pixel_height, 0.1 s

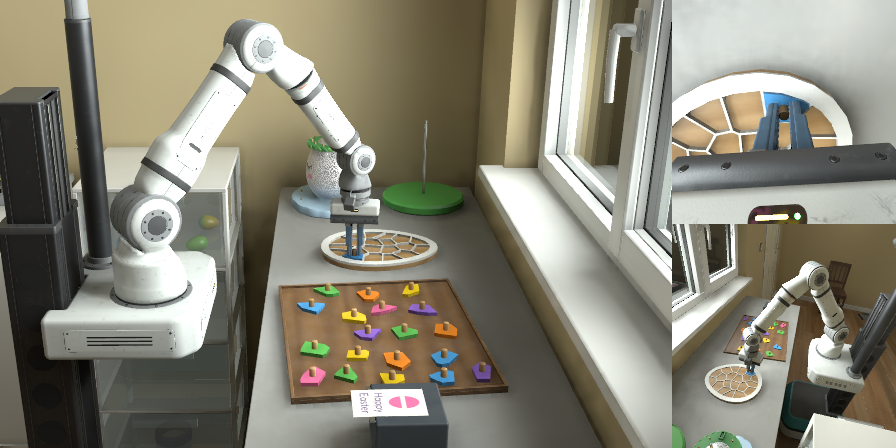R 46 772 1883, 0 100 0, -100 0 8, 11. Camera 809, 0 35 94, 100 0 0

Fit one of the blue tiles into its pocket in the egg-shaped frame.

R353250034500500500490
